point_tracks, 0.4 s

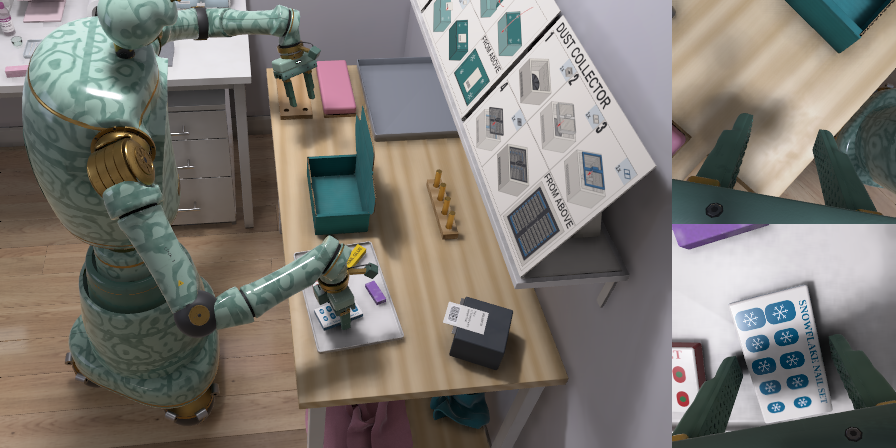R 5 199 1607, 8 62 78, 41 69 -59, 71. L -92 -342 1908, 19 85 49, -79 43 -44, 50. Base. Camera 1348, 4 -67 -74
0: (333.0, 280.7, 1.514)
1: (329.1, 295.0, 1.634)
2: (345.7, 325.3, 1.580)
10: (291.4, 54.7, 1.848)
11: (290.7, 101.9, 1.893)
12: (311.5, 92.8, 1.923)
base: (0.000, 0.000, 0.000)

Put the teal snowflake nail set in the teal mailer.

0: (333.3, 280.8, 1.514)
1: (329.9, 296.0, 1.632)
2: (345.3, 324.3, 1.582)
10: (291.4, 54.8, 1.849)
11: (290.7, 102.0, 1.893)
12: (311.5, 92.8, 1.923)
